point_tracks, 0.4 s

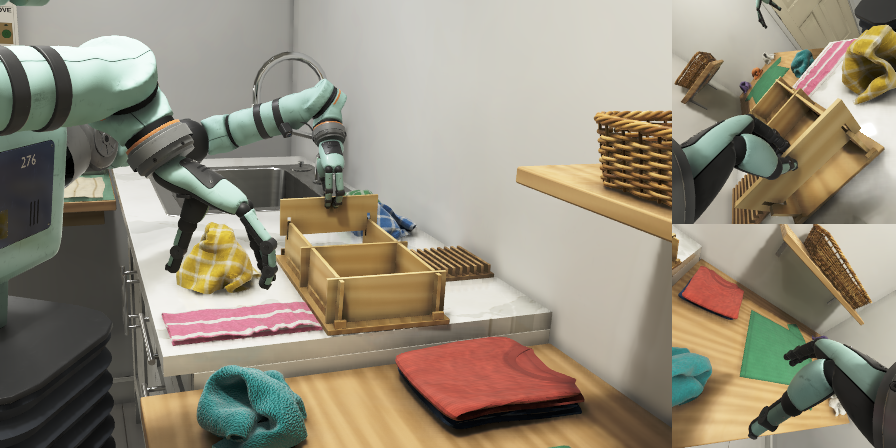R -115 44 720, -4 96 27, 97 10 -21, 81, tips 13 -10 103, 18 89 104, 3 90 105. L -13 -42 1362, -2 97 24, -28 -24 93, 0, tips 12 -33 104, 17 -46 105, 2 -46 105. Base. Camera 443, 3 -96 -27
0: (218.1, 148.0, 0.688)
1: (171.9, 262.4, 0.730)
2: (267.3, 273.5, 0.709)
3: (0.013, -0.010, 0.103)
4: (0.018, 0.089, 0.104)
5: (0.003, 0.090, 0.105)
10: (329.6, 136.8, 1.333)
11: (326.8, 199.6, 1.371)
12: (329.7, 201.9, 1.353)
13: (0.012, -0.033, 0.104)
14: (0.017, -0.046, 0.105)
15: (0.002, -0.046, 0.105)
base: (0.000, 0.000, 0.000)

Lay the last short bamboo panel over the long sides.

0: (218.6, 147.6, 0.688)
1: (172.4, 262.1, 0.731)
2: (267.8, 273.1, 0.709)
10: (329.8, 139.8, 1.335)
11: (326.8, 202.4, 1.374)
12: (329.7, 204.7, 1.355)
13: (0.017, -0.065, 0.086)
14: (0.016, -0.025, 0.093)
15: (0.004, -0.034, 0.099)
